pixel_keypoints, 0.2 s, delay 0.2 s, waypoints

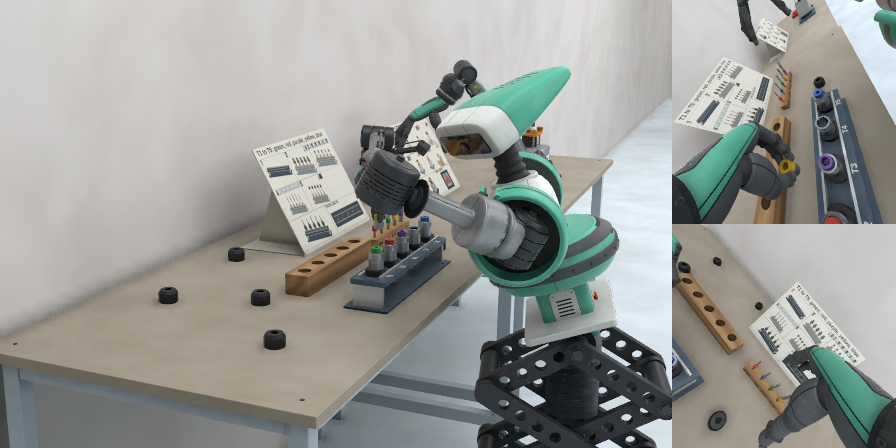R 224 -197 2490, 0 97 24, -99 -2 10, 96, tips 15 -12 123, 21 106 124, 4 106 125, -13 107 122, -28 104 102. L 99 -21 2200, 0 97 24, 4 24 -97, 12, tips 15 -32 124, 24 -58 125, 5 -60 126, -10 -42 56, -22 -41 51. Base. Camera 1473, 0 -97 -24

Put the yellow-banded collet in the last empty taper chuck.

R586317500t500500500 L562398513561475516560472510t501486496i498506498m500508497r500500500l500500500 B500500500
